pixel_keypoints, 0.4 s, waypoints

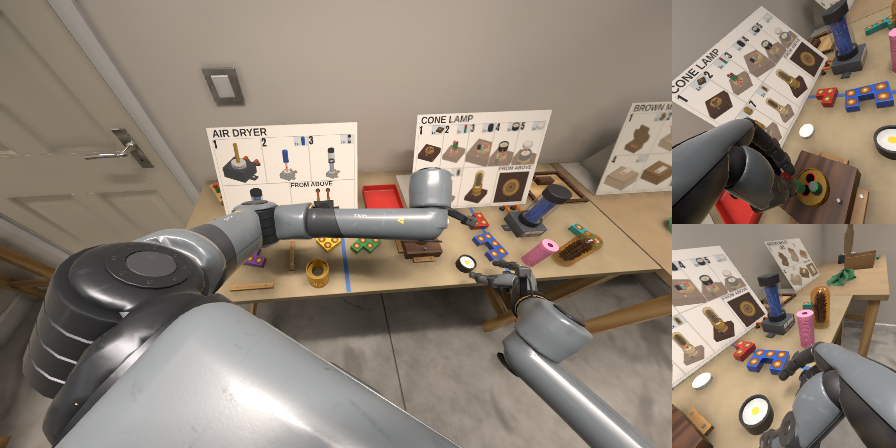R 393 124 581, -30 -7 95, 94 -20 28, 43, tips 17 6 123, 27 87 125, 6 44 75, -13 41 67. L 244 -6 617, 1 62 78, -52 67 -53, 4, tips 17 -36 123, 24 -56 125, 6 -57 124, -14 -43 56. Base. Head 28 52. Camera 587, 0 -62 -79

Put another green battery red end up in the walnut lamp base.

R703592501641573503657565499t500500500i500500500m500500500r500500500 L601452514584502516586496509t500491497i500506498m500506497r500500500 B500500501
